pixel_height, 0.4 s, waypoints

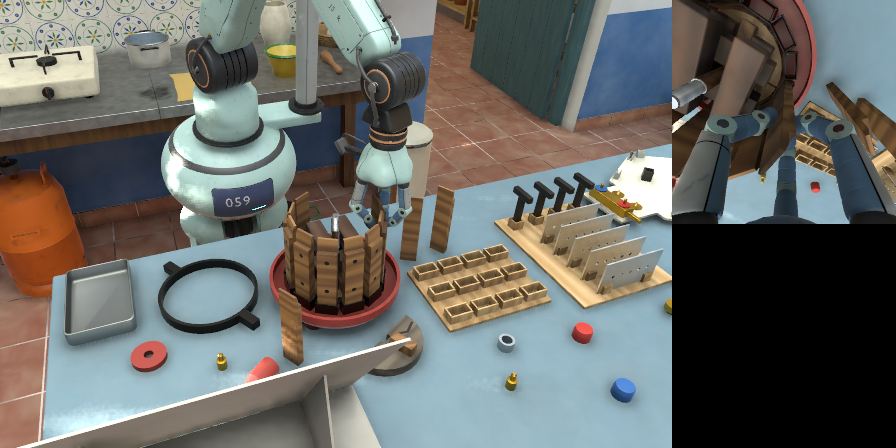R 81 547 759, -2 100 -2, 93 3 37, 7, tips 0 -15 145, 4 9 142, -6 8 142. Base. Camera 687, 0 59 81, 100 -1 0

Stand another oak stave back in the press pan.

R379224130501501500519t500531478i473479473m526480474 B500500500
